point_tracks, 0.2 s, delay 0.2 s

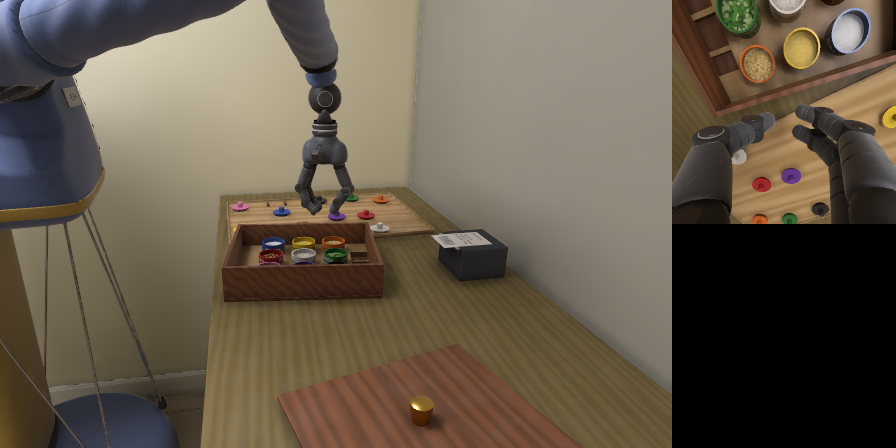R -28 -44 1197, -1 94 33, -95 -11 28, 24, tips 0 -24 175, 15 24 177, -15 23 177. Base. Camera 475, 1 -94 -34
0: (323.9, 157.8, 1.157)
1: (332.3, 206.1, 1.191)
2: (315.5, 204.4, 1.203)
3: (0.000, -0.024, 0.175)
4: (0.015, 0.024, 0.177)
5: (-0.015, 0.023, 0.177)
base: (0.000, 0.000, 0.000)

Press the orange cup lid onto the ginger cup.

0: (341.0, 151.6, 1.243)
1: (349.7, 196.6, 1.278)
2: (331.6, 195.4, 1.288)
3: (0.000, -0.027, 0.177)
4: (0.015, 0.026, 0.178)
5: (-0.015, 0.026, 0.178)
